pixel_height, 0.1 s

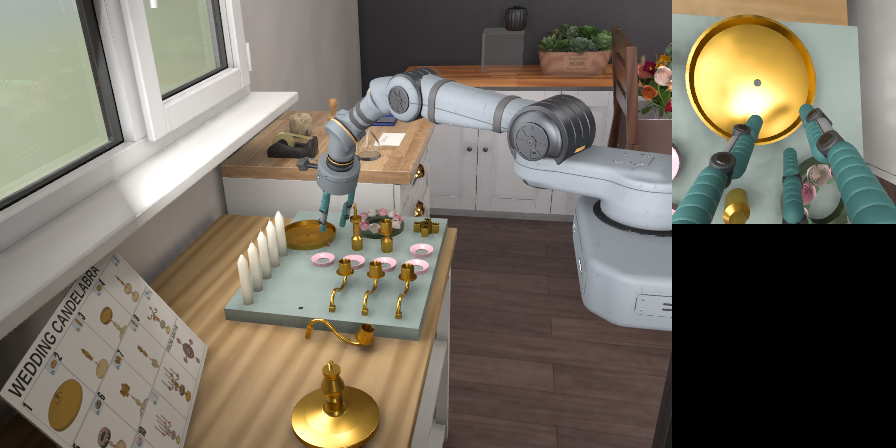R -59 669 1427, -18 91 38, -38 -42 83, 48. Camera 746, -3 43 90, 100 7 0

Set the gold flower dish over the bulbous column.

R329220080497493498478
